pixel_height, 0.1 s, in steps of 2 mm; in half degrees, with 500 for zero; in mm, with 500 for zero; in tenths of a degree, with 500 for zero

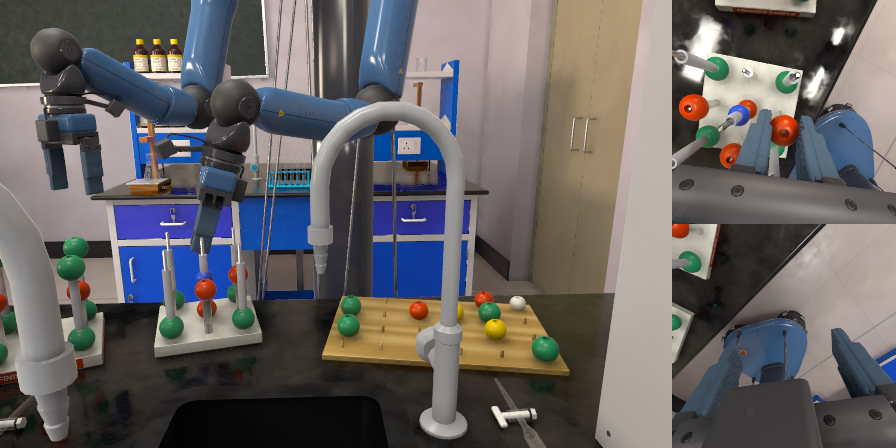R -463 133 846, 0 100 0, -86 0 50, 94. L -218 210 741, -29 95 -9, -29 0 96, 27. Base. Camera 1135, 0 24 97, 100 1 0

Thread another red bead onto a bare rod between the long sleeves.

R075184501 L200242461500500500497 B500500500
